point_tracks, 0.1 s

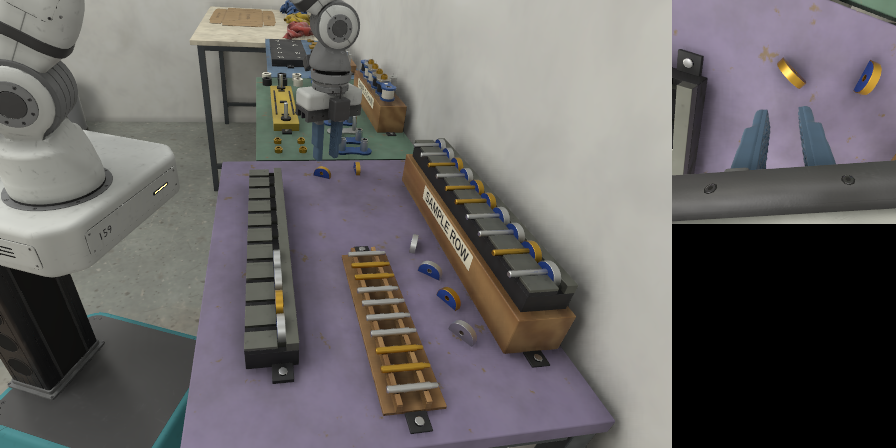R -19 -138 790, -8 82 56, 85 -24 47, 25. Camera 404, 7 -82 -57
0: (329.1, 87.8, 0.722)
1: (314.7, 152.9, 0.779)
2: (334.8, 149.1, 0.800)

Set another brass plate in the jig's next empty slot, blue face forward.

0: (331.2, 87.5, 0.736)
1: (317.2, 151.4, 0.793)
2: (336.7, 147.5, 0.814)
